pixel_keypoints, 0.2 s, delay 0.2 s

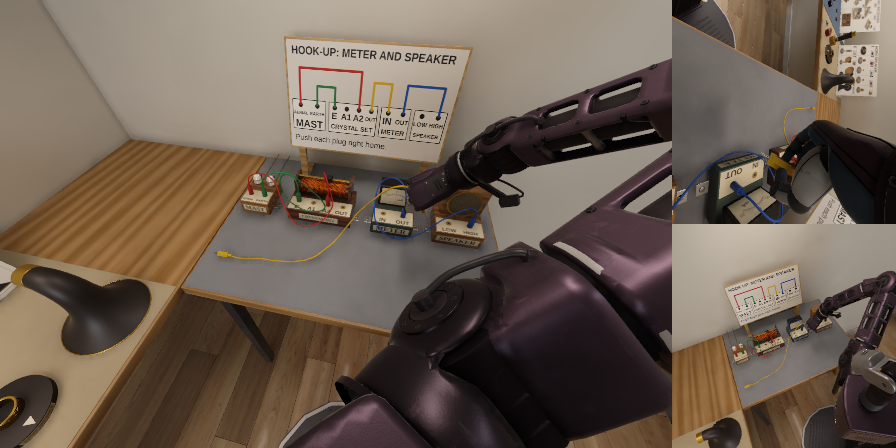R 173 -44 551, 4 8 100, -90 44 0, 1, tips 14 29 90, 15 48 91, 5 37 53, -9 36 47, -18 35 43. Base. Head -46 49. Camera 558, 0 -66 -75

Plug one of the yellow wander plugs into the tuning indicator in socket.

R575465562567452542560455545t502513493i503488493m500500500r500500500l500500500 B500500500
